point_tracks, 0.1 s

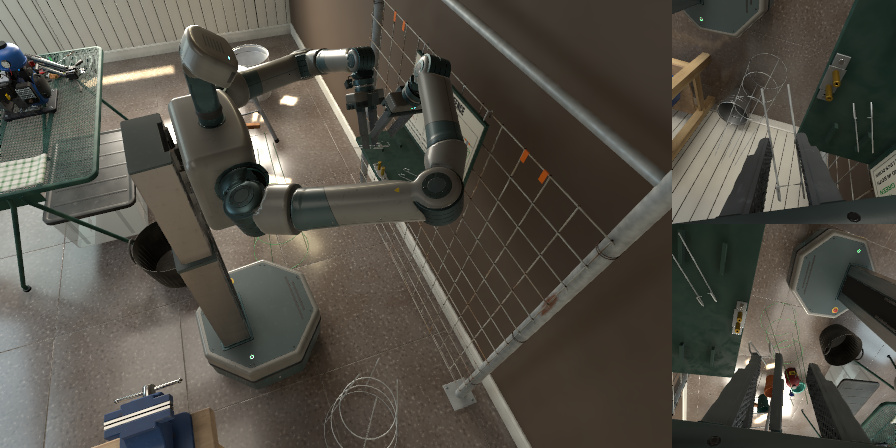R 142 -273 1152, -35 36 86, -86 24 -45, 55. L 114 -265 1268, 14 93 34, 76 -32 57, 31. Base. Camera 1959, 1 -61 -80
0: (402.5, 106.8, 1.049)
1: (392.3, 130.3, 1.169)
2: (372.0, 133.5, 1.135)
10: (365.3, 105.1, 1.227)
11: (375.0, 141.2, 1.282)
12: (364.1, 144.3, 1.253)
base: (0.000, 0.000, 0.000)

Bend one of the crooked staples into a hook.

0: (402.6, 106.9, 1.049)
1: (391.7, 129.7, 1.170)
2: (371.8, 133.3, 1.135)
10: (359.9, 104.3, 1.213)
11: (370.2, 141.7, 1.251)
12: (359.8, 143.7, 1.232)
